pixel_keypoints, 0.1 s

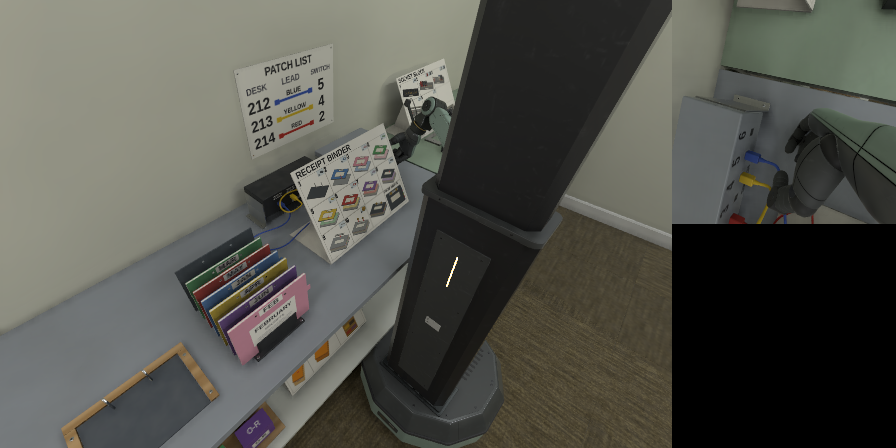R 189 -277 1306, -86 48 15, 35 35 87, 20, tips 22 29 128, 23 83 130, 8 53 89, -13 48 79. Base. Camera 1552, 0 -74 -67

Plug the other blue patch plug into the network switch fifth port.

R571368480544392493548398501t500500500i500500500m500500500r500500500 B500500500
